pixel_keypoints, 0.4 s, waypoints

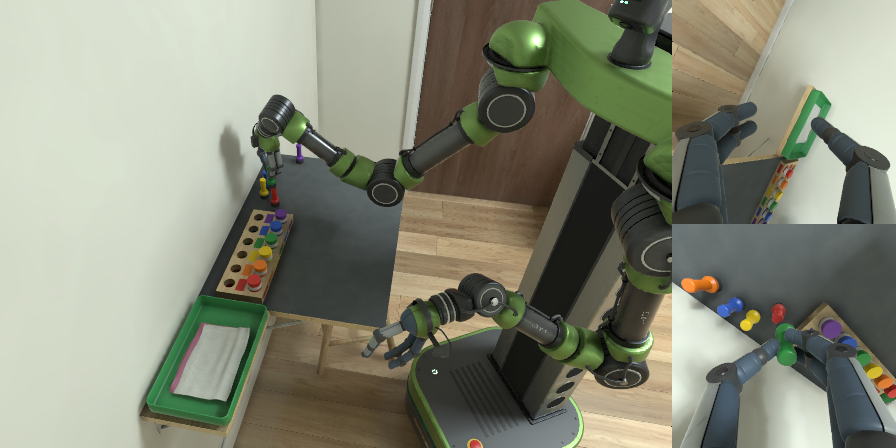R -195 -158 1468, -1 73 68, 60 55 -58, 5, tips 0 -12 145, 12 9 146, -12 12 146. L 91 265 1004, -67 67 32, -67 -35 -66, 60, tips 0 39 145, 12 -38 146, -12 -38 147. Base. Camera 1045, 0 -72 -69

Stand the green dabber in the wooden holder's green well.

R404428423407478424412482428t500506497i500495497m500494498 L586639500531688498556699502t500500500i500500500m500500500 B500500500
